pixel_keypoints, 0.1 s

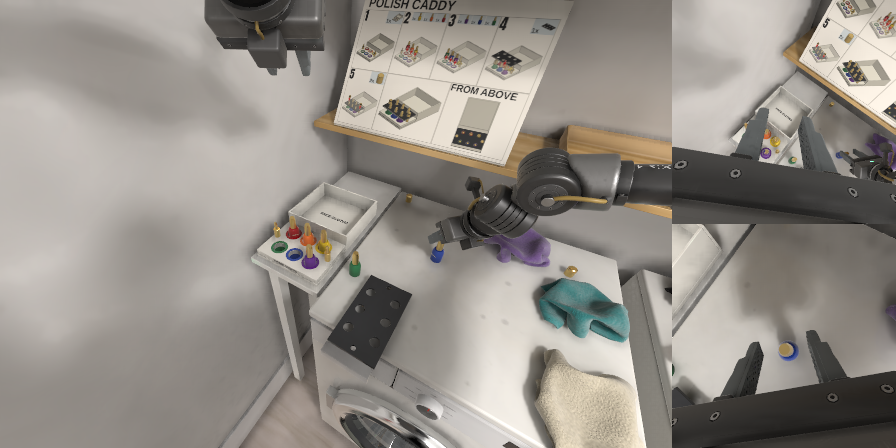R 262 31 684, -14 26 96, 97 -16 19, 50. L -64 -216 380, 4 -4 100, 100 4 -4, 35. Base. Head -3 41. Camera 557, 0 -75 -66

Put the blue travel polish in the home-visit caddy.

R634505513 L425160500 B500500500 E500500
